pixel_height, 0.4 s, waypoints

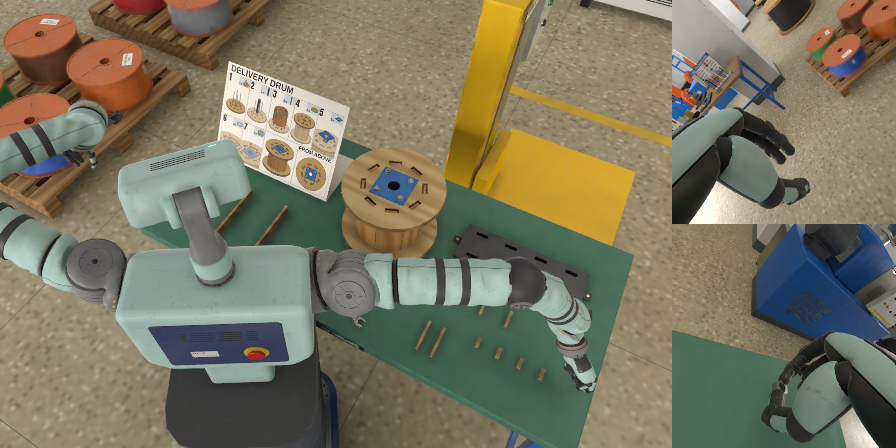R 548 1254 417, 0 100 0, 43 0 -90, 3, tips 15 27 90, 16 49 92, 6 37 53. L -610 940 844, 0 100 0, 93 0 -38, 27, tips 13 -20 104, 18 -59 105, 3 -59 105. Base. Camera 1289, -1 82 57, 100 1 0

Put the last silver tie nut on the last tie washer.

R548345074500451500497t501506498i501494497m500500500 L085162349500500500501t500500500m500501500 B500500500
